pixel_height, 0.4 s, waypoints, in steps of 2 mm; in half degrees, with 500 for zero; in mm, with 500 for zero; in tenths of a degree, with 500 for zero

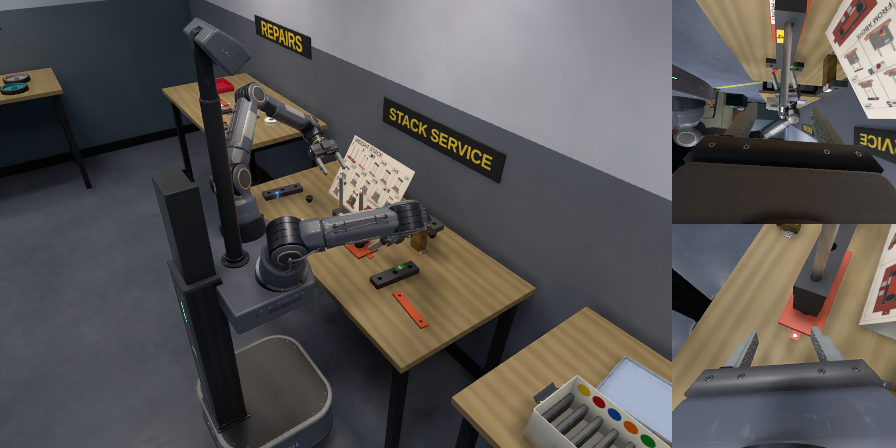R 151 1074 1394, -61 72 33, 47 0 88, 76. L -9 899 1645, 47 52 -71, 84 0 55, 76. Base. Camera 1897, 0 58 81, 100 0 0

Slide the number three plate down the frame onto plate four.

R382250403490457469500 L331172485489500493500
